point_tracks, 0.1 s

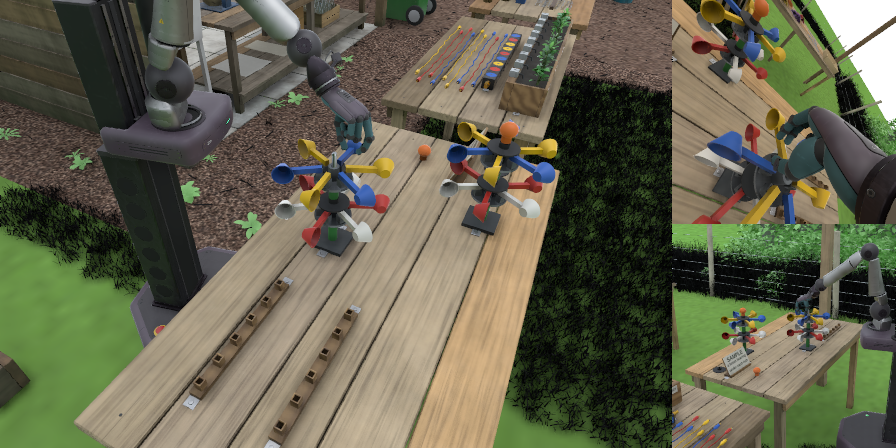R 38 -180 1047, -1 85 53, 89 25 -38, 26, tips 15 27 124, 23 68 126, 6 67 125, -10 40 66, -21 39 58. Base. Camera 827, 2 -75 -66
0: (353.1, 93.5, 0.983)
1: (342.6, 143.4, 1.056)
2: (360.6, 147.1, 1.038)
3: (0.015, 0.027, 0.124)
4: (0.023, 0.068, 0.126)
5: (0.006, 0.067, 0.125)
6: (-0.010, 0.040, 0.066)
7: (-0.021, 0.039, 0.058)
base: (0.000, 0.000, 0.000)

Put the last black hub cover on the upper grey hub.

0: (353.6, 93.7, 0.982)
1: (343.0, 143.7, 1.054)
2: (361.1, 147.3, 1.037)
5: (0.006, 0.068, 0.125)
6: (-0.010, 0.040, 0.065)
7: (-0.021, 0.039, 0.059)
